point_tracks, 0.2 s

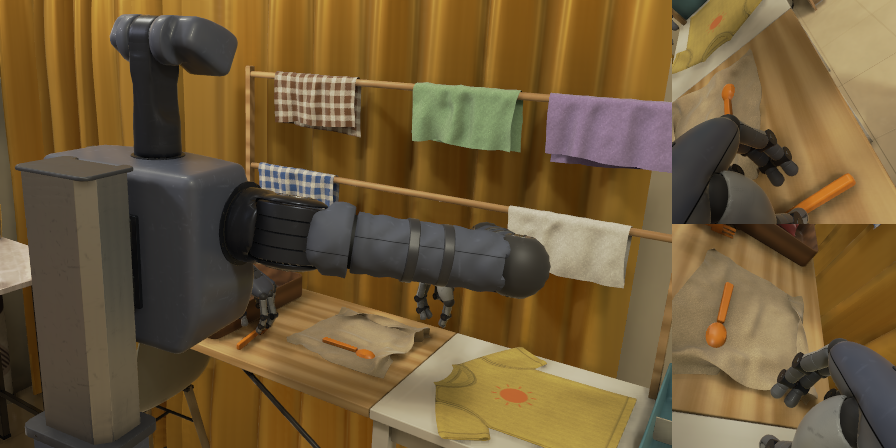R 207 196 1389, -4 96 28, -59 -24 77, 32, tips 15 23 124, 24 70 125, 6 70 125, -10 40 66, -21 39 59. L -186 224 1481, -8 95 30, -89 -20 40, 27, tips 15 -26 125, 24 -68 125, 6 -67 125, -10 -40 66, -21 -39 59. Base. Camera 680, 4 -96 -28
0: (437.6, 262.3, 1.356)
1: (442.0, 320.3, 1.369)
2: (424.6, 311.7, 1.409)
3: (0.015, 0.023, 0.124)
4: (0.024, 0.070, 0.125)
5: (0.006, 0.070, 0.125)
6: (-0.010, 0.040, 0.066)
7: (-0.021, 0.039, 0.059)
10: (254.4, 273.1, 1.445)
11: (243.3, 319.8, 1.490)
12: (261.1, 325.3, 1.471)
13: (0.015, -0.026, 0.125)
14: (0.024, -0.068, 0.125)
15: (0.006, -0.067, 0.125)
16: (-0.010, -0.040, 0.066)
17: (-0.021, -0.039, 0.059)
base: (0.000, 0.000, 0.000)

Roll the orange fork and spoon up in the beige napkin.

0: (437.5, 262.3, 1.356)
1: (442.0, 320.3, 1.369)
2: (424.5, 311.6, 1.409)
4: (0.024, 0.071, 0.125)
6: (-0.010, 0.041, 0.066)
10: (252.0, 279.2, 1.453)
11: (242.3, 326.2, 1.497)
12: (259.6, 331.2, 1.477)
16: (-0.010, -0.041, 0.066)
17: (-0.021, -0.039, 0.060)
